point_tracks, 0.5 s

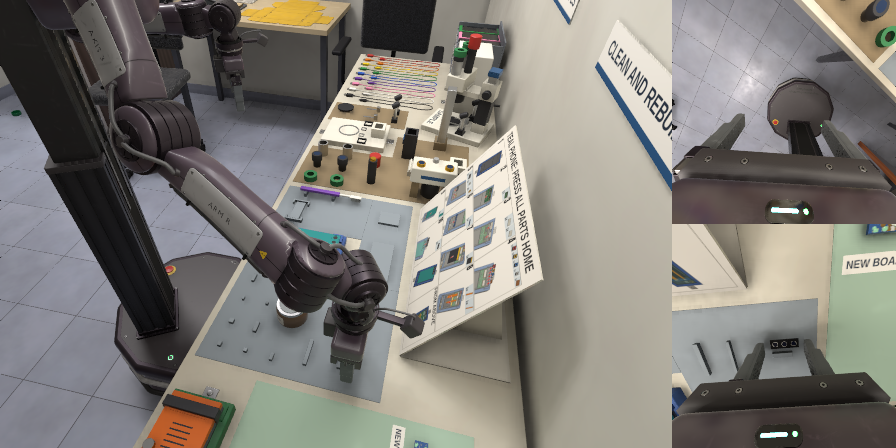R 25 230 677, -2 74 67, -24 65 -72, 56. L -275 -354 1100, -2 74 68, 31 65 -70, 110. Base. Camera 652, 2 -74 -68
0: (353.5, 317.0, 0.596)
1: (354.4, 338.4, 0.704)
2: (344.9, 377.9, 0.649)
10: (229.6, 51.7, 1.019)
11: (239.6, 106.3, 1.055)
12: (233.4, 86.5, 1.145)
base: (0.000, 0.000, 0.000)

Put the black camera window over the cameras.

0: (353.1, 322.0, 0.605)
1: (354.0, 343.1, 0.712)
2: (344.6, 380.8, 0.660)
10: (229.6, 51.7, 1.019)
11: (239.5, 106.3, 1.055)
12: (233.4, 86.5, 1.146)
